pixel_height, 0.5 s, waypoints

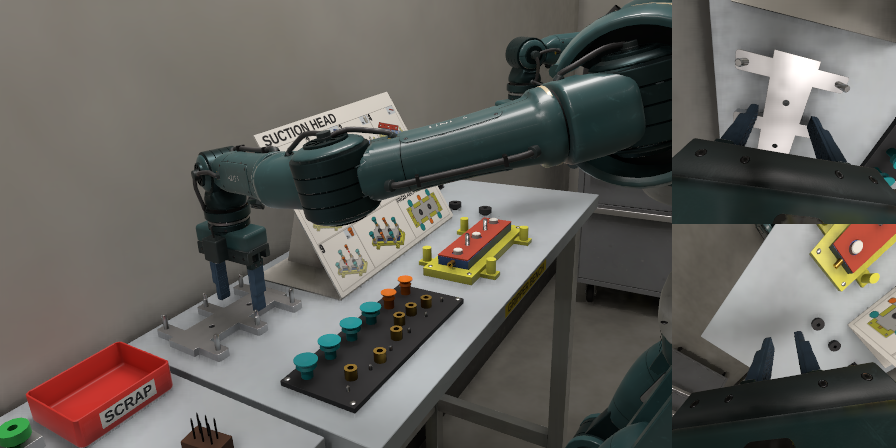R 360 346 1235, 0 100 0, -93 0 -36, 30. L -186 434 865, 0 100 0, 80 0 -61, 69. Base. Camera 468, -3 35 94, 100 8 0

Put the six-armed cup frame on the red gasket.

R522156122 L241307013500500500500 B500500500
